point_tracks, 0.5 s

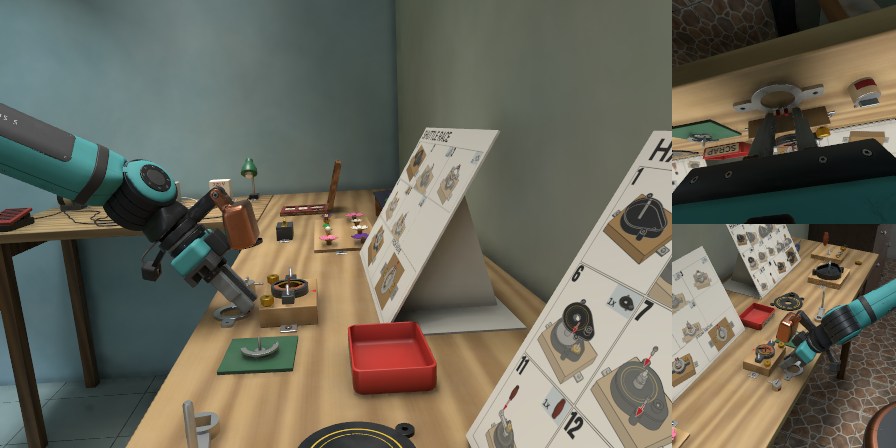R -140 118 756, 67 72 17, -3 -20 98, 25. Camera 284, -5 -98 -20
0: (189.6, 244.1, 0.736)
1: (243.2, 304.3, 0.734)
2: (247.4, 294.2, 0.778)

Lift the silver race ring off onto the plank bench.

0: (188.1, 230.3, 0.731)
1: (241.9, 290.9, 0.729)
2: (246.2, 281.5, 0.773)
